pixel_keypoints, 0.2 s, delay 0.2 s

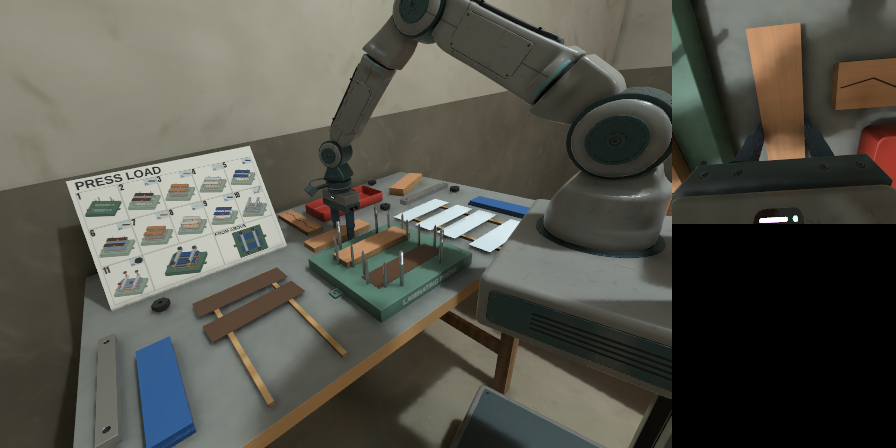R 22 17 890, 10 90 41, -59 -28 76, 54. Base. Camera 404, -10 -90 -42

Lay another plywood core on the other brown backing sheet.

R502432484513496489499488480 B500500500
